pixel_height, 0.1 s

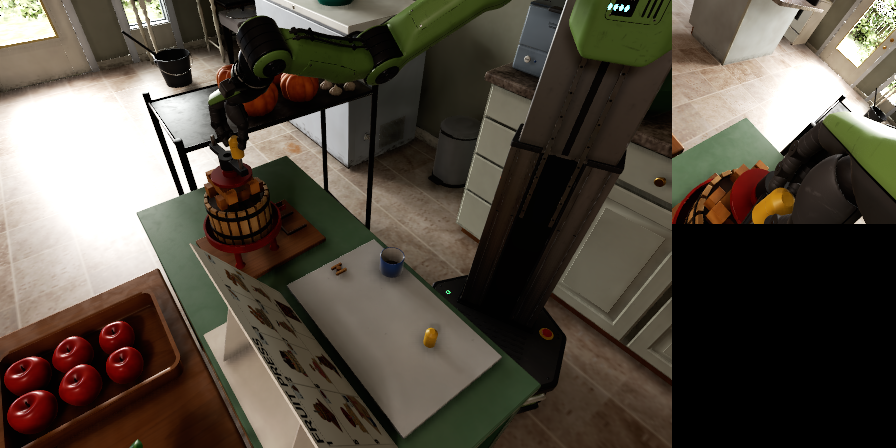R -205 411 684, 0 100 0, -78 0 62, 17, tips 15 30 124, 24 62 125, 6 62 125, -10 43 56. Base. Camera 771, -1 68 73, 100 2 0

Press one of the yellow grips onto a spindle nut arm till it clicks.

R235142355501500500485t501517495i499492498m500491496r500500500 B500500500
